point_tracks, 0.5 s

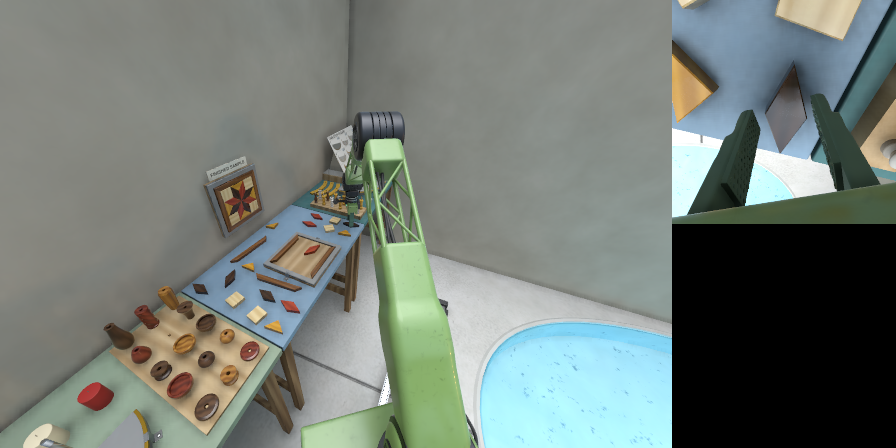R 77 -7 1212, 0 81 58, -11 -58 81, 47. Base. Head -12 36. Camera 721, 0 -81 -58
0: (350.2, 202.6, 1.142)
1: (350.3, 225.4, 1.185)
2: (348.3, 218.3, 1.239)
base: (0.000, 0.000, 0.000)
head: (-0.212, 0.621)

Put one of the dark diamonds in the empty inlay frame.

0: (350.1, 204.4, 1.149)
1: (349.9, 225.9, 1.200)
2: (348.5, 221.1, 1.237)
head: (-0.210, 0.622)
